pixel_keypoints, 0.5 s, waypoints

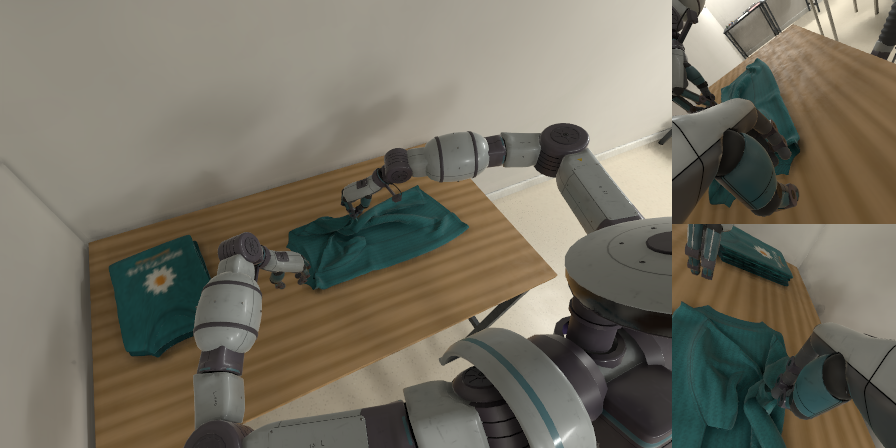R 66 -39 1233, -3 59 81, -100 -7 1, 0, tips 18 55 152, 31 60 154, 4 61 154. L -141 180 1089, -4 59 81, -91 31 -27, 36, tips 21 -29 153, 30 -86 154, 6 -86 155. Base. Camera 1080, 3 -59 -81

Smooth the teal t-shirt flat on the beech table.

R527442512528476513520476510t508530485i497478489m503489493 L452556500445590499464578501t500500500i500500500m500499500 B500500500
